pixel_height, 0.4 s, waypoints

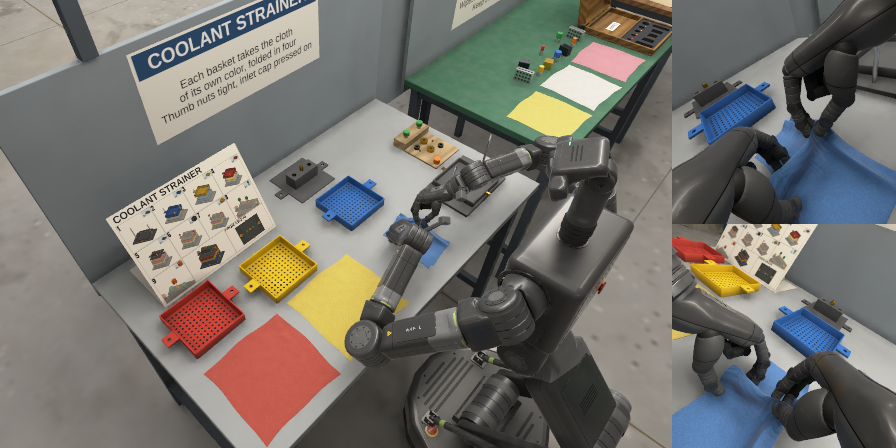R 273 1133 1008, -16 95 -25, -92 -5 39, 0, tips 17 42 122, 24 57 126, 7 56 124, -10 43 56, -22 42 51. L 227 1164 948, 24 95 17, 45 5 -89, 35, tips 15 -22 124, 24 -72 125, 6 -73 125, -10 -41 66, -21 -39 60. Base. Camera 1188, 0 75 66, 100 0 0

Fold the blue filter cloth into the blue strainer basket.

R421221055500500500500t507546467i493472484m497475484r500500500l500500500 L408240028500500500488t500494500i500507500m500508500r500500500l500500499 B500500500
